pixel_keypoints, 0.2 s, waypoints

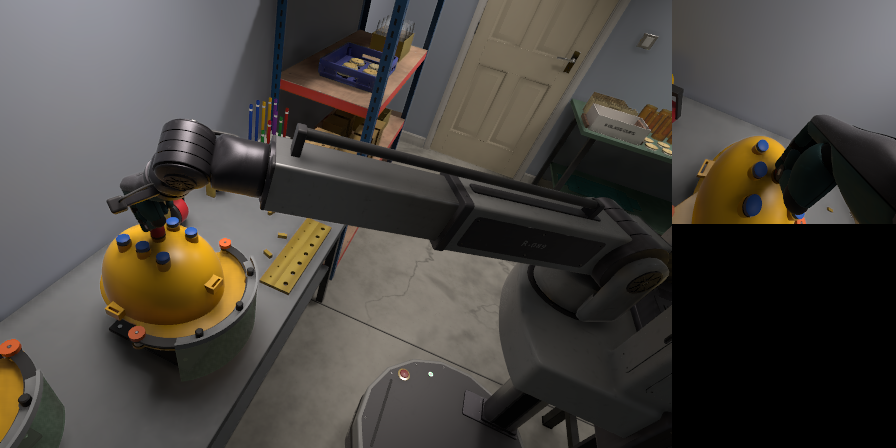R -319 5 630, -20 73 65, -73 -55 40, 0, tips 21 45 80, 18 49 119, 6 36 87, -9 32 78, -20 32 71. Base. Camera 782, 18 -74 -65

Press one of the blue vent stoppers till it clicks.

R296433492309525493303515493t500500500i500498500m500500500r500500500l501500501 B500500500
